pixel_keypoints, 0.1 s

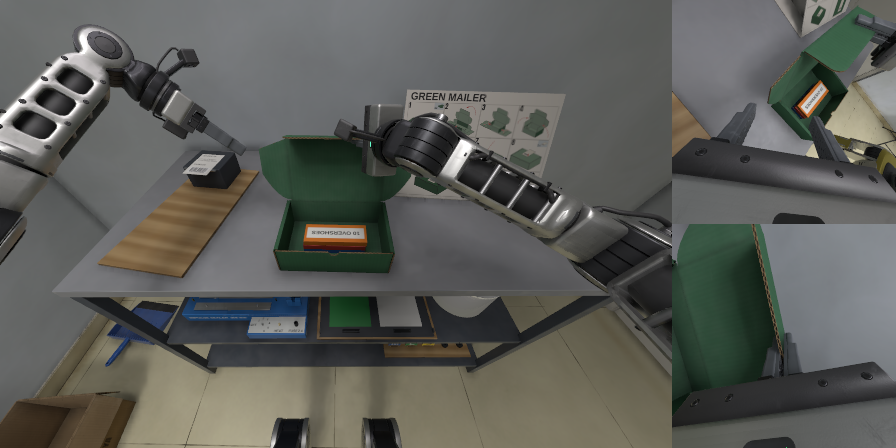R 45 -181 470, -34 -40 85, 1 -91 -42, 2. L -212 -165 471, 66 41 63, 49 40 -77, 75. Base. Head 0 46. Camera 453, 0 -70 -72

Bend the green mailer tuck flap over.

R548412561519383517519372516 L335317501 B500500500 E501499
